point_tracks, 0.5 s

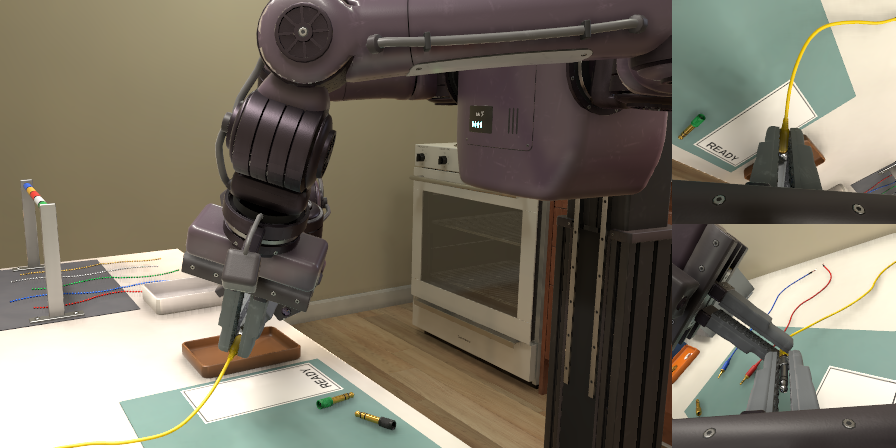R -88 102 639, -18 45 -87, -82 42 39, 8. L -91 106 608, -24 82 53, -95 -30 4, 8. Camera 298, 0 -98 -19
0: (276.2, 265.0, 0.743)
1: (255.6, 322.6, 0.633)
2: (233.1, 333.0, 0.644)
10: (260.0, 232.6, 0.545)
11: (222.7, 332.8, 0.609)
12: (251.2, 342.2, 0.608)

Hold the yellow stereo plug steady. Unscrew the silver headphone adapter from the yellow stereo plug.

0: (277.0, 264.3, 0.746)
1: (253.6, 331.6, 0.642)
2: (236.1, 320.3, 0.640)
10: (260.2, 233.3, 0.545)
11: (227.1, 334.8, 0.609)
12: (247.5, 341.5, 0.608)
